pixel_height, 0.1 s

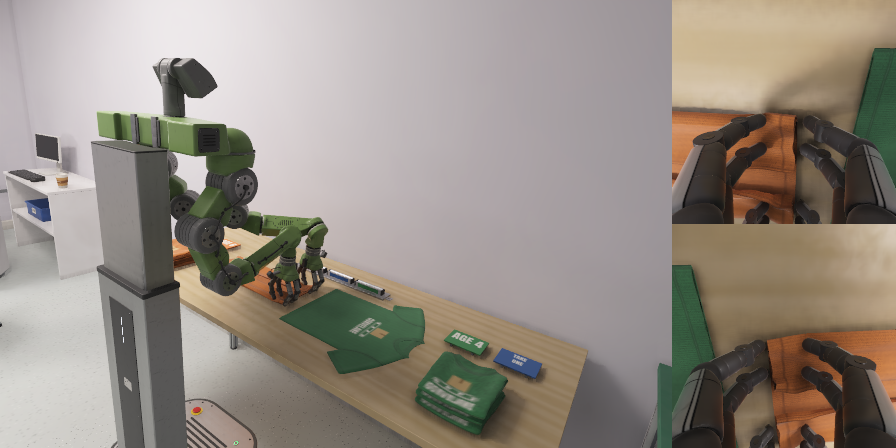R -156 715 1372, -8 99 6, -78 -10 62, 40, tips 18 -28 146, 18 28 146, -18 28 146, -18 -28 146. L -69 715 1484, -8 99 6, 78 10 -62, 40, tips 19 28 146, 18 -28 147, -18 -28 147, -18 27 147. Base. Camera 733, 2 29 96, 100 -6 0

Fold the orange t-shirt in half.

R282298015500500500492t500505500i500496500m500495500r500504500 L307286017500500500491t500495500i500505500m500505500r500495500 B500500500
